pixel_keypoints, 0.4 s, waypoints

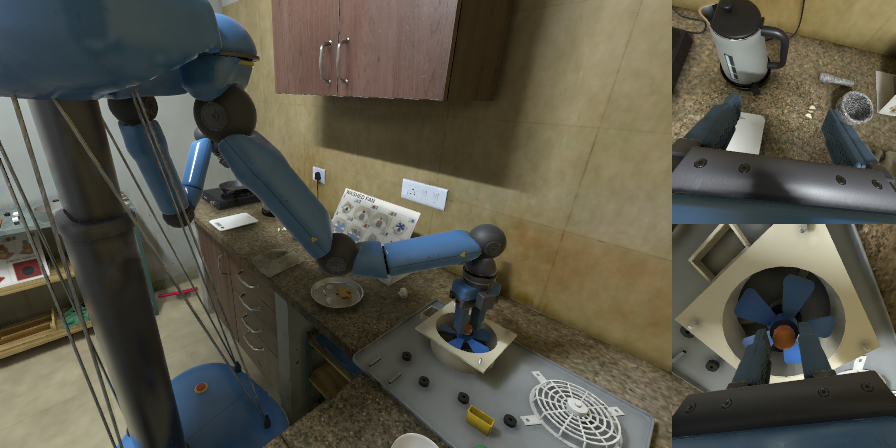R 314 243 750, -2 92 38, 97 -8 25, 34. L -379 -226 1333, 51 48 71, 67 30 -68, 94. Base. Camera 1326, 3 -92 -39

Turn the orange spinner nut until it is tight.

R639586500628660479630640521 B500500500
